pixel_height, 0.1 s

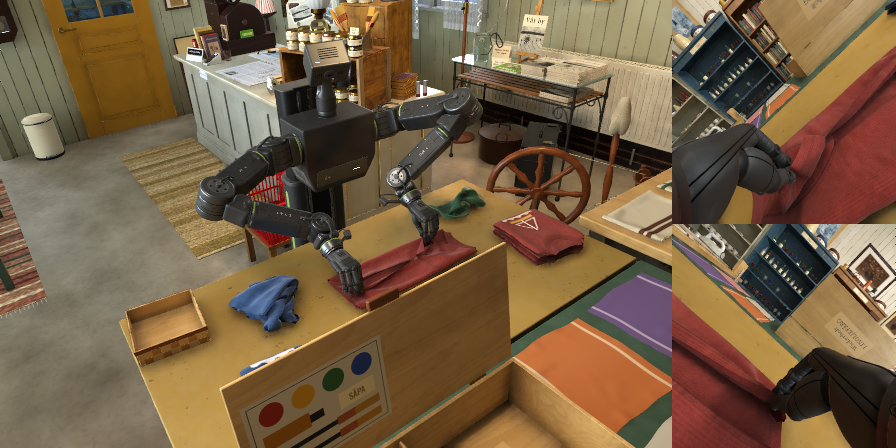R -5 854 1074, 22 91 -35, 50 -41 -76, 0, tips 13 33 105, 18 43 106, 4 41 106, -11 38 102, -23 40 92. L 208 844 1281, 15 96 -23, -53 28 80, 0, tips 13 -36 104, 19 -42 106, 3 -40 106, -11 -38 102, -24 -40 92. Base. Camera 888, -4 52 86, 100 8 0

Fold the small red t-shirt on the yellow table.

R357290030t506540473i497475486m501487492r500500500l500500500 L426240037t506462474i495526485m502513492r500500500l500499500
